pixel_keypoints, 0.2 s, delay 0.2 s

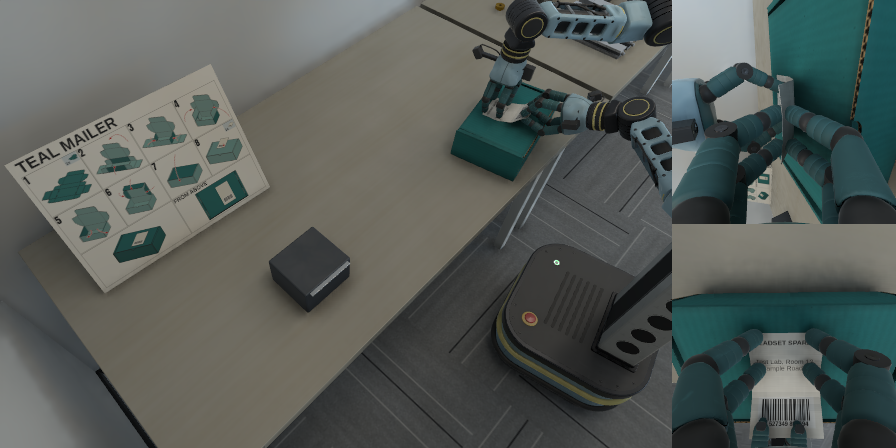R 391 -291 1150, 1 59 81, 57 -67 48, 37, tips 18 -26 131, 19 27 131, -19 26 131, -19 -26 131. L 453 -262 1106, -70 -23 68, 33 74 59, 0, tips 18 8 130, 19 -7 130, -19 -6 130, -19 9 131. Base. Camera 1619, -1 -58 -81

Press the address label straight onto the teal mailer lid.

R673261507653336505664313508t501499500i500500501m500501503r500498500 L746337500693346509690315491t500522500i500485500m500484500r500519500 B500500500
